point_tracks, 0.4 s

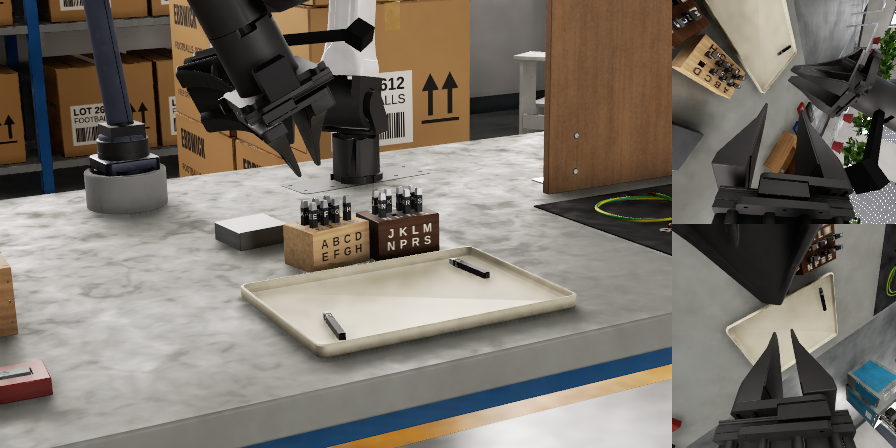R -30 -59 1029, 44 82 36, 85 -51 13, 17. L -54 -100 1091, 7 77 -64, -28 -60 -75, 40. Camera 330, -3 -97 -26
0: (240.4, 43.8, 0.985)
1: (284.7, 169.0, 1.026)
2: (319.4, 148.4, 1.031)
10: (275.4, 38.6, 1.167)
11: (269.6, 99.6, 1.069)
12: (289.2, 140.5, 1.114)

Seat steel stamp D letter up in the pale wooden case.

0: (254.1, 64.1, 0.962)
1: (281.0, 203.7, 0.967)
2: (328.3, 184.8, 0.977)
10: (275.3, 38.4, 1.167)
11: (269.8, 99.5, 1.069)
12: (289.0, 140.1, 1.113)
